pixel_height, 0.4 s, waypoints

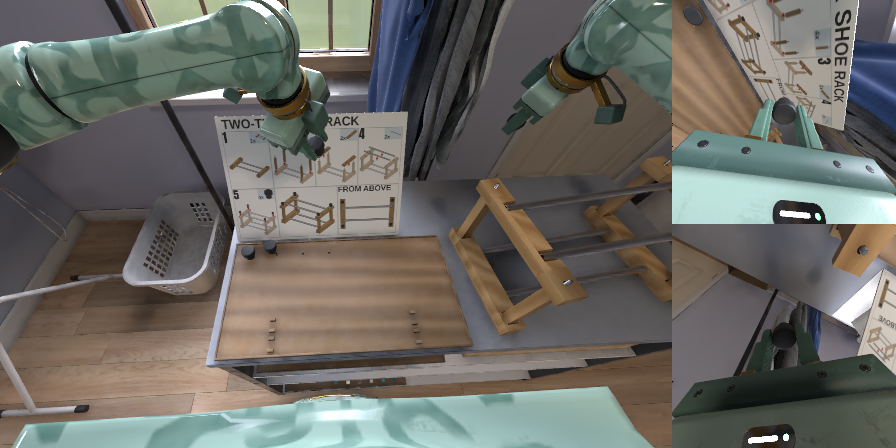R 357 307 476, 2 91 42, -75 29 -59, 30. L -36 306 401, 23 90 38, 46 -44 77, 30. Base. Camera 595, 0 81 59, 100 0 0

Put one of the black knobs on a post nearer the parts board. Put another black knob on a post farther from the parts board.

R517121287500500500490 L316144290500500500470 B495450499
